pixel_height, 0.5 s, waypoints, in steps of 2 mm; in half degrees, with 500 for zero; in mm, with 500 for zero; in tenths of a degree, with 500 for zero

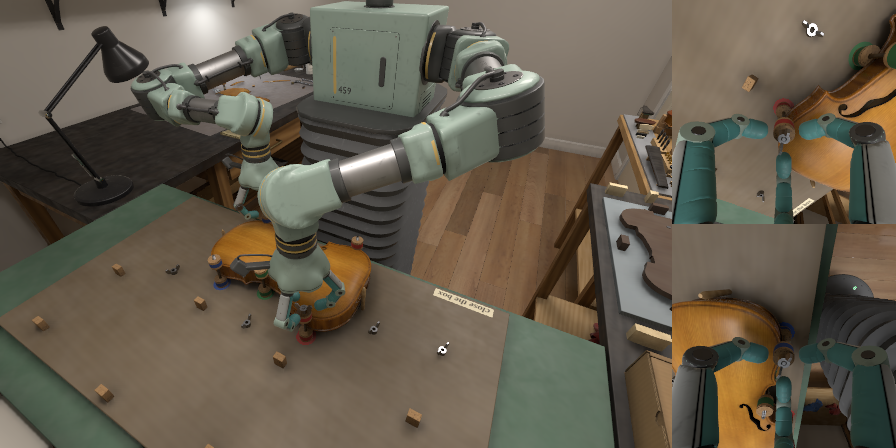R -170 475 645, 0 100 0, 83 0 56, 38, tips 0 -27 133, 23 13 132, -23 13 132. L -58 475 360, 0 100 0, -59 0 81, 38, tips 0 27 132, 24 -14 133, -23 -14 133. Base. Camera 1392, 0 62 78, 100 0 0

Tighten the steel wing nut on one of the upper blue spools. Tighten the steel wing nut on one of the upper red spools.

R265212458500346500501t500500500i500500500m500500500 L302308458500346500499t500500500i499500500m499499499 B500500500
